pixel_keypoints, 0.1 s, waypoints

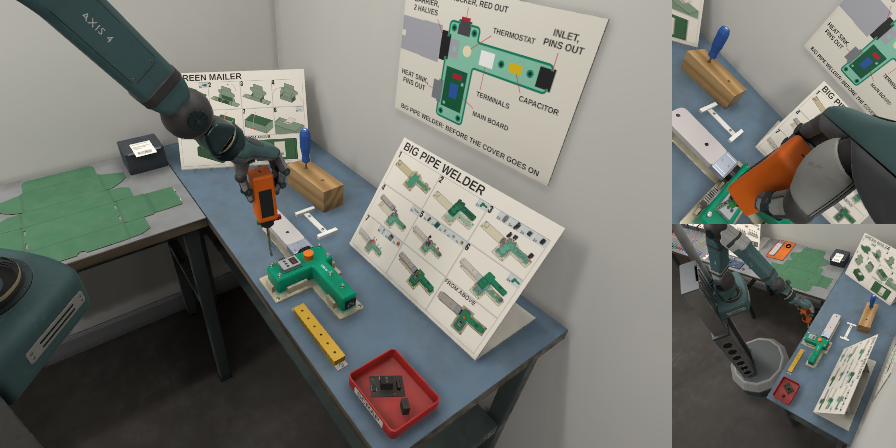R -141 -66 846, 3 76 65, 76 -44 48, 37, tips 16 18 124, 21 72 125, 5 68 126. Base. Camera 1520, 1 -79 -61

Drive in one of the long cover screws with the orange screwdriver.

R420379512420465515437452507t504536488i499478493m500486495 B500500500
